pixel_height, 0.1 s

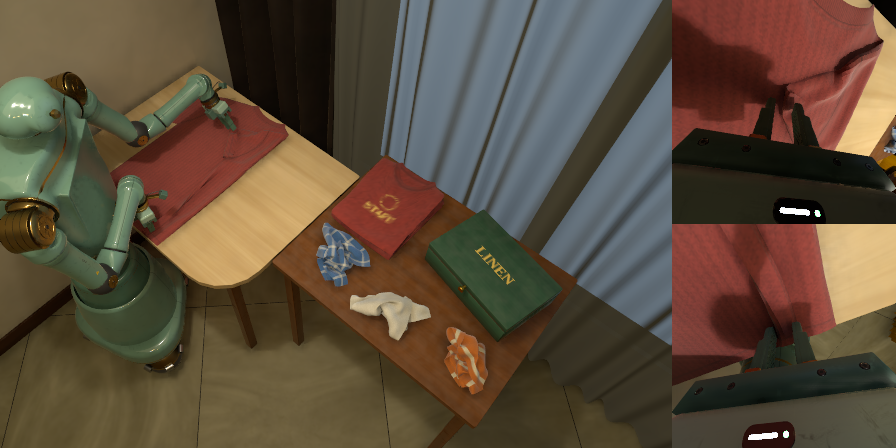R -620 1585 998, 0 100 0, 62 0 -78, 24. L -387 1582 1455, 43 89 -14, 68 -42 -60, 24. Base. Camera 1615, 1 84 54, 100 -2 0

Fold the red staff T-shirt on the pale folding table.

R148224030 L230125032 B496504500
